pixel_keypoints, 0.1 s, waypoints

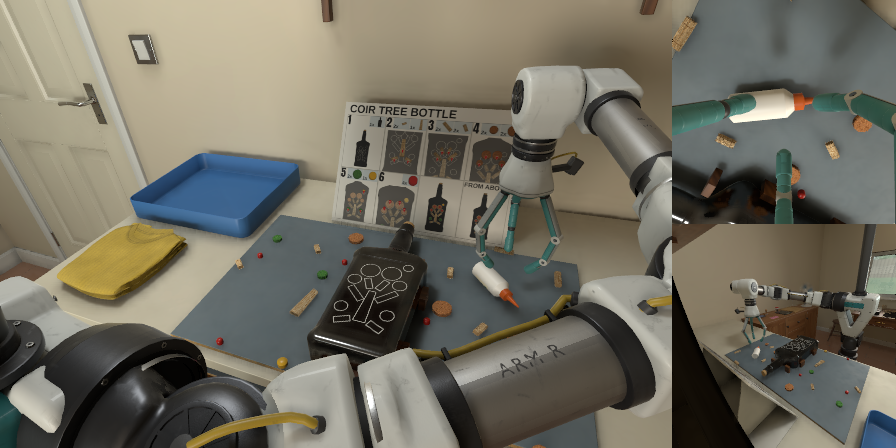R 311 61 728, 7 83 56, -31 55 -78, 58, tips 0 -35 200, 30 18 200, -31 18 200. Camera 576, -7 -83 -55

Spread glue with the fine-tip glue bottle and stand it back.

R683487516666540527667587528t500501500i499500500m501500500
